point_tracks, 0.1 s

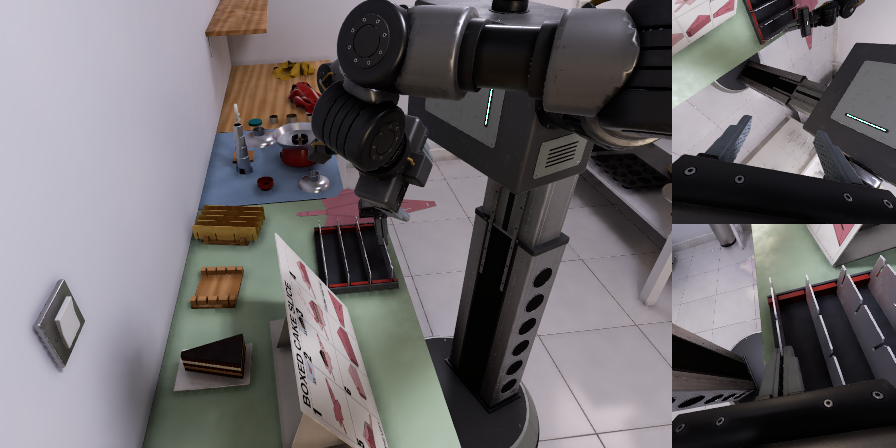R 130 48 1280, 10 98 -15, -99 9 -7, 2. L 109 -55 656, 41 22 88, 37 -93 6, 80. Base. Camera 851, -3 -81 -59
0: (377.0, 197.9, 1.298)
1: (386.0, 239.9, 1.281)
2: (378.1, 240.6, 1.279)
10: (384.7, 154.6, 0.550)
11: (424.5, 151.9, 0.659)
12: (398.8, 217.0, 0.654)
base: (0.000, 0.000, 0.000)

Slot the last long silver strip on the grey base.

0: (376.7, 200.7, 1.305)
1: (385.3, 242.6, 1.287)
2: (378.2, 243.3, 1.286)
10: (384.7, 154.7, 0.550)
11: (424.5, 152.0, 0.659)
12: (398.7, 217.1, 0.653)
